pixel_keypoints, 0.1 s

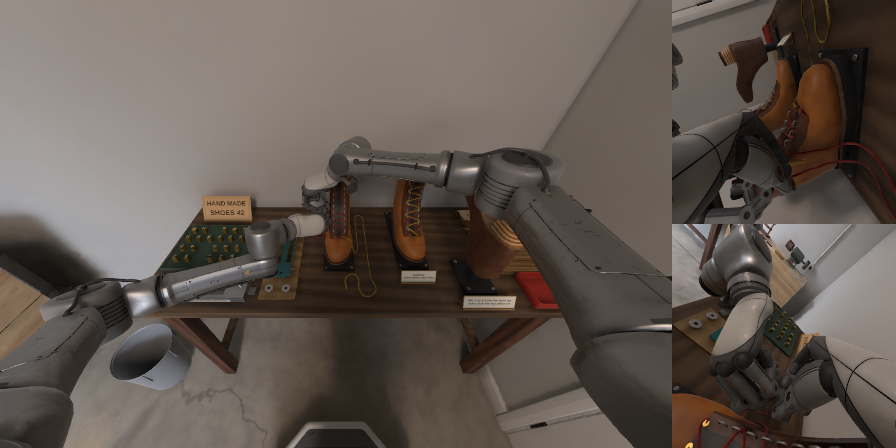R -61 -48 735, 0 61 79, -100 -2 1, 0, tips 18 42 123, 19 58 124, 7 48 70, -11 45 63. L -58 -28 745, 9 -41 91, -100 -3 8, 0, tips 19 -44 123, 19 -59 125, 7 -47 74, -11 -45 66. Base. Head 0 42. Camera 622, 0 -74 -67

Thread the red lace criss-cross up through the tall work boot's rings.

R478435500485477500477477500t499492499i499509500m499499506r500499506 L475510500t501494497i501505497m500500499r500500499 B500500500
